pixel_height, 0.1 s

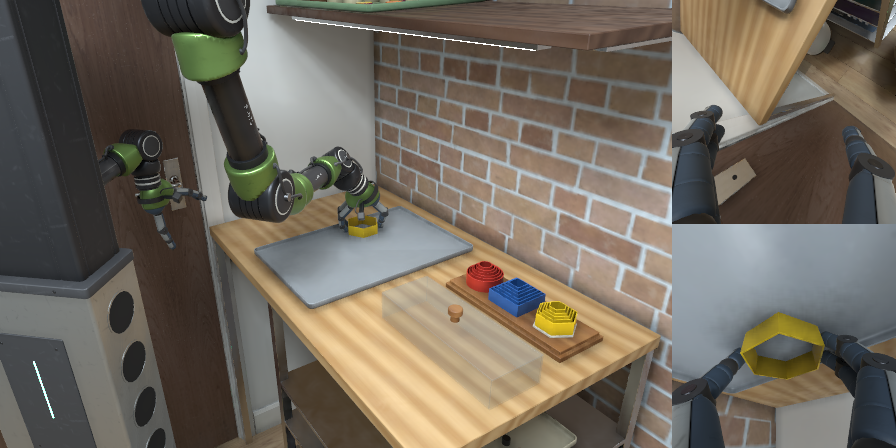R 44 652 1369, -1 91 40, -100 -1 0, 78, tips 0 -49 146, 12 46 147, -12 47 146. L -417 582 1289, 38 80 46, -42 60 -68, 126, tips 0 75 145, 12 -74 147, -12 -74 147. Base. Camera 682, -2 43 90, 100 4 0

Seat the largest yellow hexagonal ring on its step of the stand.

R362217049500500500484t500509499i500496500m500494500 L185219099 B500500500
